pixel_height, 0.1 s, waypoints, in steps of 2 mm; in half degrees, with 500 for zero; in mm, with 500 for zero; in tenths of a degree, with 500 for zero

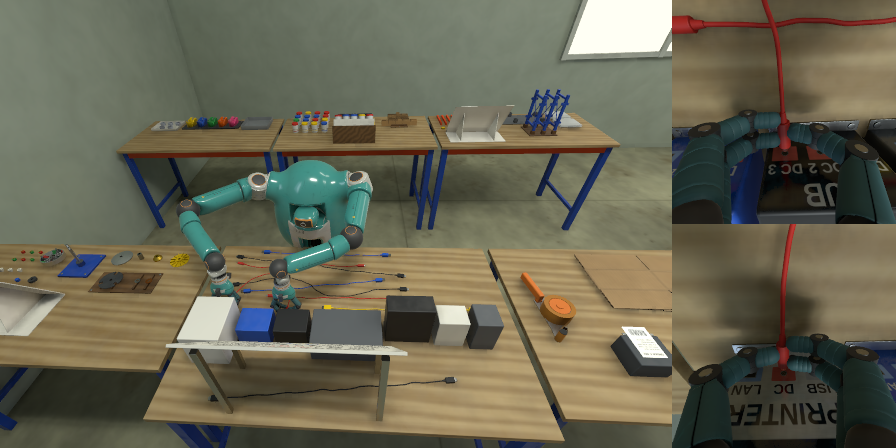R -492 1070 796, -1 98 -18, 100 0 -3, 6, tips 0 -13 130, 12 10 130, -12 10 131. L -243 1072 780, -1 100 -6, 99 0 -16, 5, tips 0 11 129, 12 -11 130, -12 -10 130. Base. Camera 1966, -3 63 78, 100 4 0

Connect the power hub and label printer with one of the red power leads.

R226309448500500500494t500518487i500486492m500484490 L286310447500500500495t500485489i500513492m500513492 B500500500
